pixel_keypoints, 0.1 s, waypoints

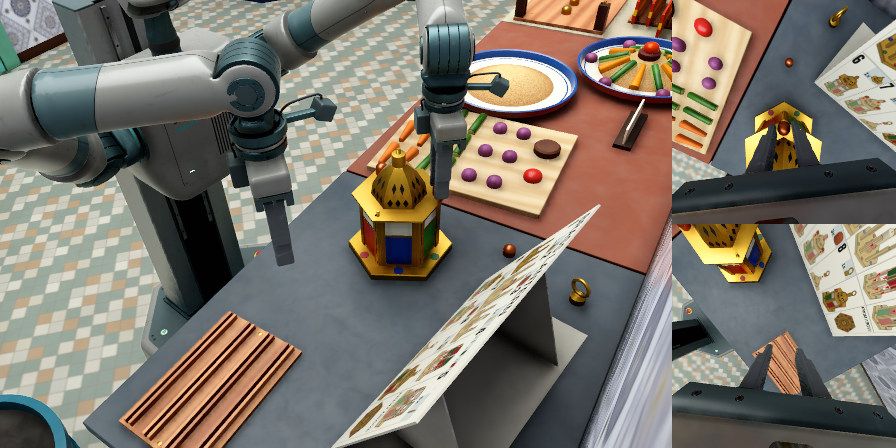R -77 28 805, 8 74 67, 23 64 -73, 42. L 184 -69 1012, 8 74 67, 7 67 -74, 27. Base. Camera 794, -8 -74 -67

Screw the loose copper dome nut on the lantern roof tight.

R432427500442507499449550499 L605356500611451503592432497 B500500500
